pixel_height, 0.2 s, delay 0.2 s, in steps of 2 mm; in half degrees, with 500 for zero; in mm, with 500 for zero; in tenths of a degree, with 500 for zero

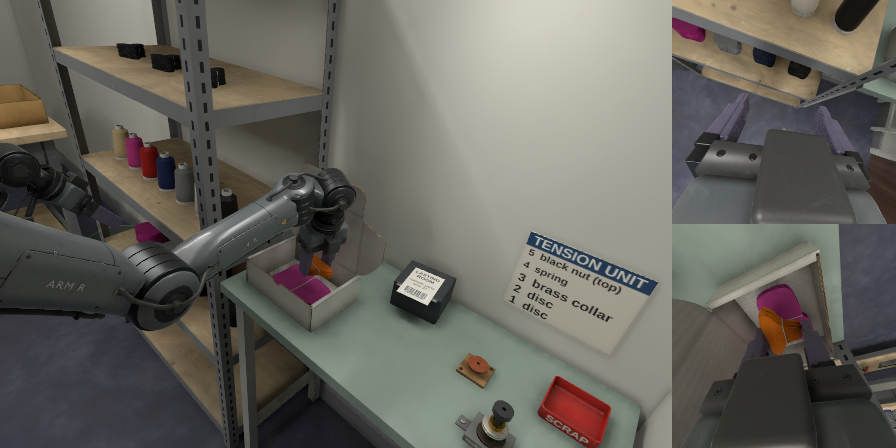R -2 522 692, -12 98 16, -82 -1 -57, 49. L -509 483 780, 35 78 52, 83 0 -55, 94. Base. Camera 1440, 4 51 86, 100 -9 0

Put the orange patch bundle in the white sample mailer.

R297250456501476500496 L101213478 B500500500
